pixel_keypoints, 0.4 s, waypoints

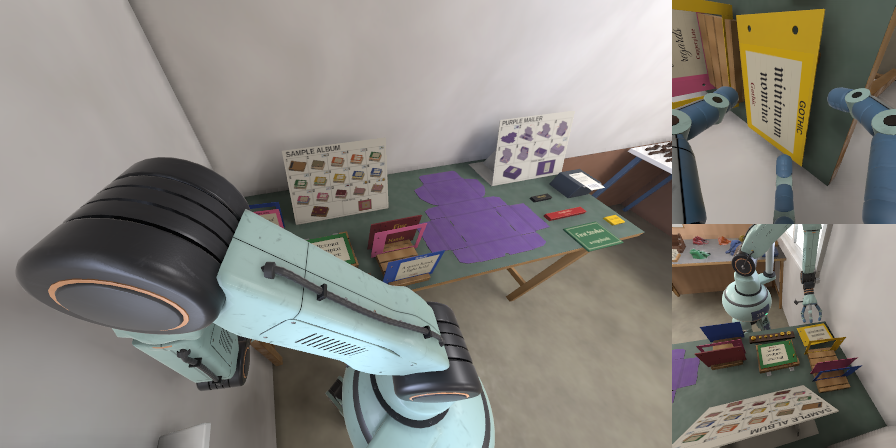R -243 244 655, -17 -5 98, -28 96 0, 89, tips 0 -54 148, 45 26 147, -45 26 148. Base. Head -43 50. Camera 731, 0 -65 -76

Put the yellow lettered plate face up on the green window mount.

R406619519441582537392630494t500450484i545525485m455525485 B500500500 E501500
